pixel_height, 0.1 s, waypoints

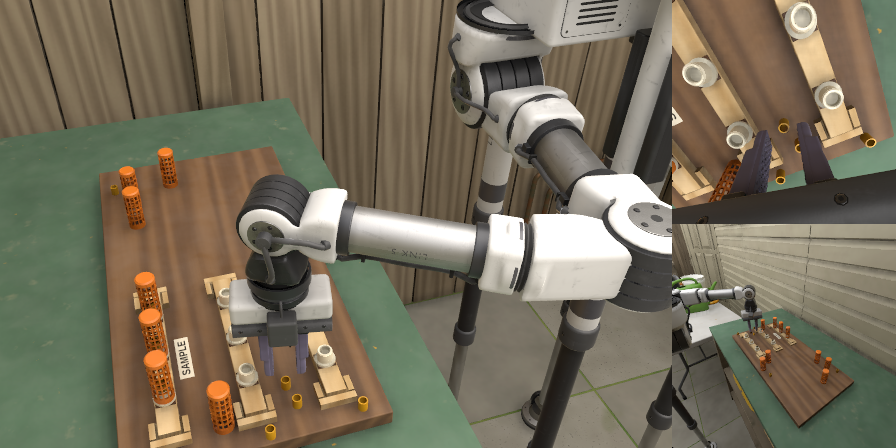R -60 634 541, 0 100 1, 99 0 10, 27. Base. Camera 702, 0 62 79, 100 0 0

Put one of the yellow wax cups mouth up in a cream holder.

R285365061499500500500 B500500500
